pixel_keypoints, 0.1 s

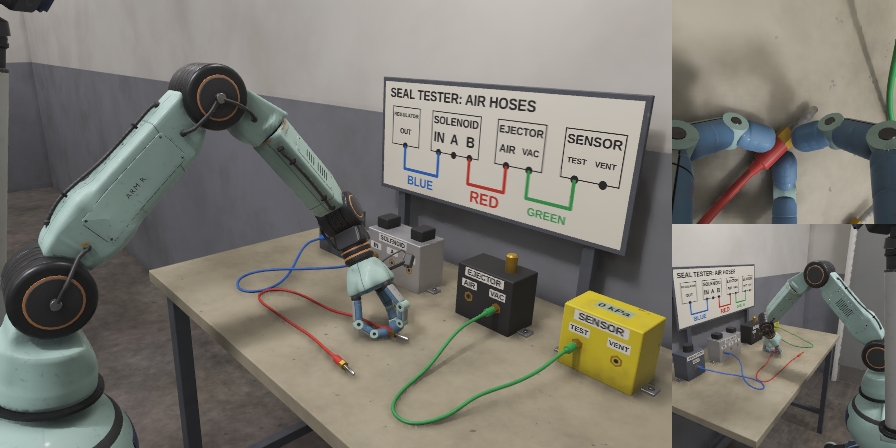R 108 208 1042, 40 91 -13, -33 1 -94, 14, tips 0 -16 131, 13 7 132, -12 7 132. Base. Camera 1388, 0 -95 -32

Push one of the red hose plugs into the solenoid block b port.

R530575500557661494554663506t500504498i493496496m506497496
